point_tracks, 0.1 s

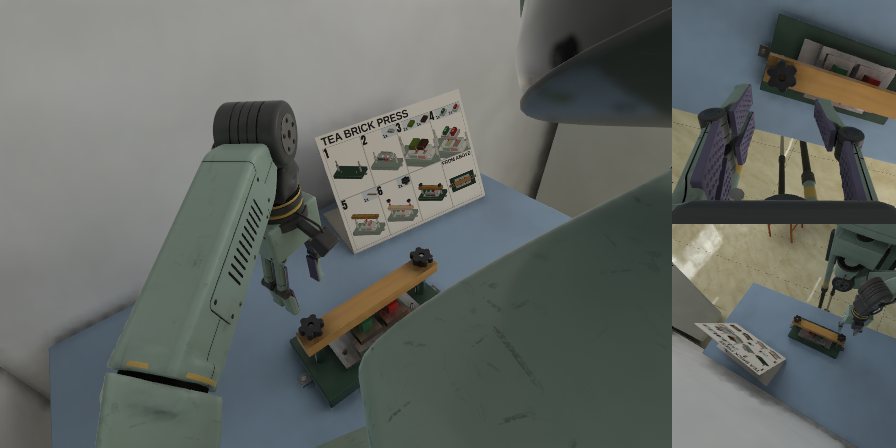R -53 90 541, 12 75 65, 63 -57 53, 54. Base. Camera 665, -12 -75 -65
0: (282.3, 223.1, 0.463)
1: (282.1, 300.0, 0.522)
2: (315.8, 267.5, 0.561)
base: (0.000, 0.000, 0.000)

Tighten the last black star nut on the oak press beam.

done
